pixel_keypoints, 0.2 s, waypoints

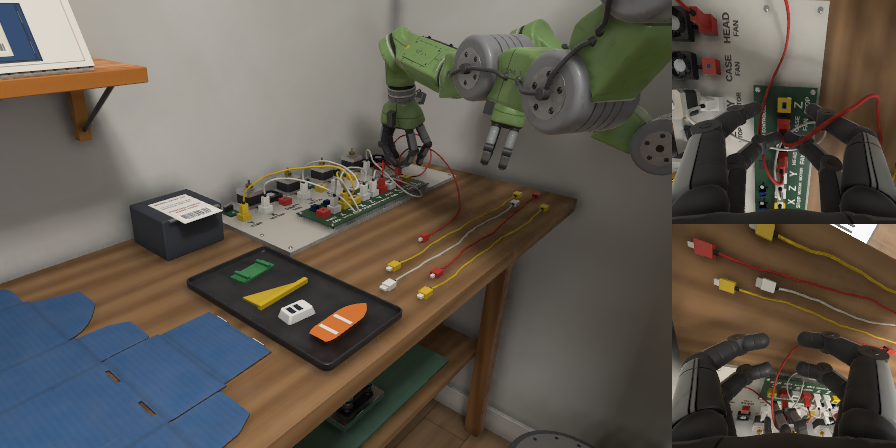R 338 -124 1093, -18 90 39, -36 31 -88, 27, tips 18 -22 130, 18 21 131, -18 21 130, -18 -21 130. L 156 -148 1177, 10 81 57, 76 31 -57, 48, tips 18 31 147, 18 -33 147, -18 -9 143, -18 7 143. Base. Camera 416, 1 -91 -41

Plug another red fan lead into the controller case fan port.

R672330500t500500500i500500500m500500500r500500500 L565331500577408502555398499t500500500i500500500m500517491r500482490 B500500500
